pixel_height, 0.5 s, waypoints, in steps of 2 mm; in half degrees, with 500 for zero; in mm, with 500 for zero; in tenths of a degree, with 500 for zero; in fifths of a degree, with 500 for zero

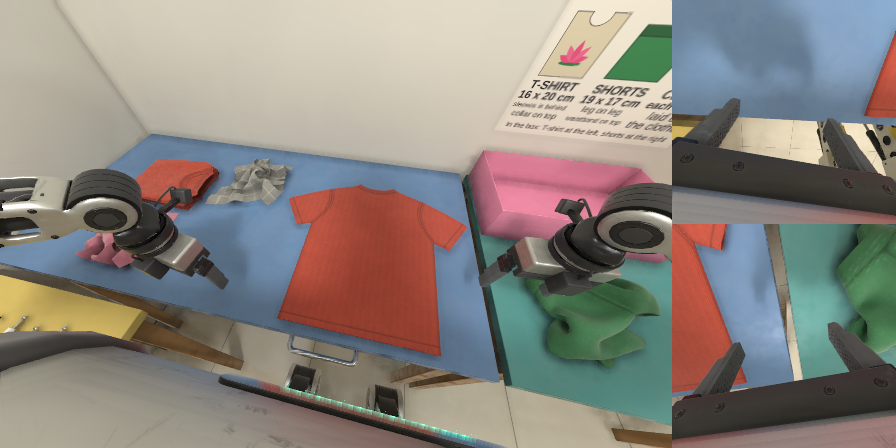R 335 398 168, 0 100 6, 99 1 -16, 100. L -270 406 195, 4 100 3, 93 -3 -35, 100. Base. Head 12 52. Camera 1277, 0 79 62, 100 0 0

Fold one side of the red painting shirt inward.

R453258438513488501490 L215276434505532493490 B500500500
